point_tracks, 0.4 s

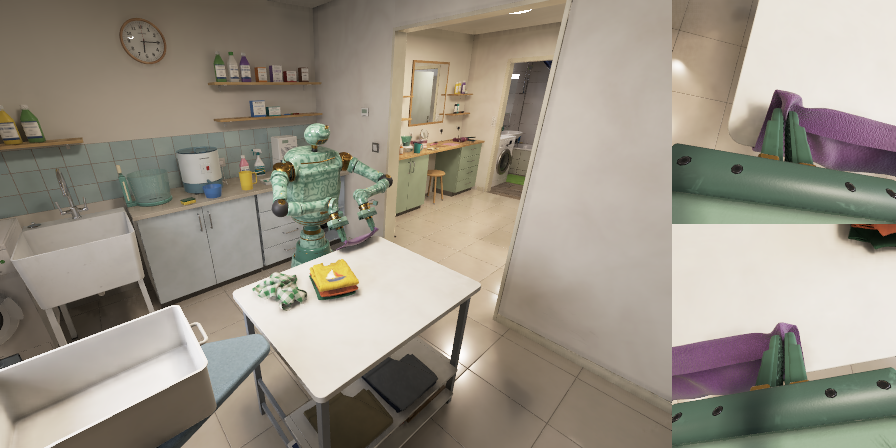R 44 86 1710, 34 94 -8, -79 24 -57, 4. L 220 27 1836, 35 93 -8, -78 25 -57, 4. Base. Camera 1637, -2 -92 -40
0: (335.5, 218.3, 1.719)
1: (344.6, 237.9, 1.717)
2: (341.2, 239.1, 1.703)
10: (364.7, 208.8, 1.846)
11: (370.5, 228.0, 1.829)
12: (373.4, 227.0, 1.843)
base: (0.000, 0.000, 0.000)

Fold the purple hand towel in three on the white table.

0: (342.3, 221.9, 1.676)
1: (352.1, 241.8, 1.670)
2: (348.8, 243.1, 1.657)
10: (371.7, 211.9, 1.803)
11: (378.2, 231.5, 1.783)
12: (381.0, 230.4, 1.797)
